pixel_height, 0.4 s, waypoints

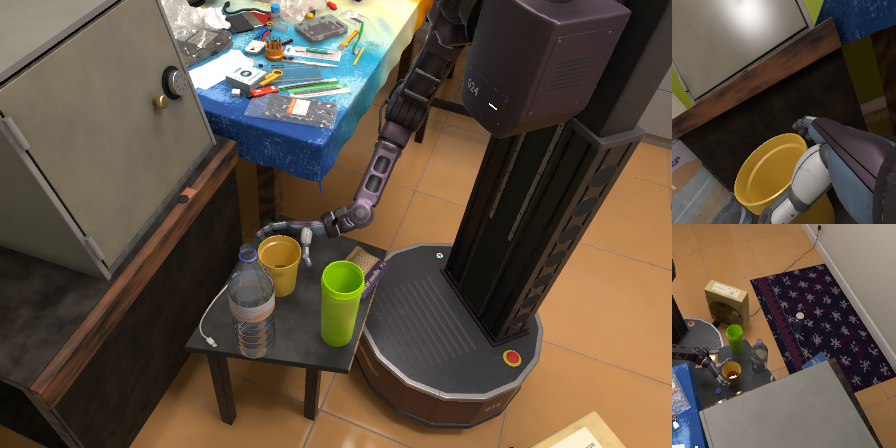R -64 930 763, -53 34 -78, -83 0 56, 81, tips 13 -31 90, 18 109 91, 3 109 92, -11 110 89, -25 103 73. Camera 1041, 5 73 68, 100 -6 0

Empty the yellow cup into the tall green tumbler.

R278264076500501499500t500512509i500489508m500490507r500488509l502493507
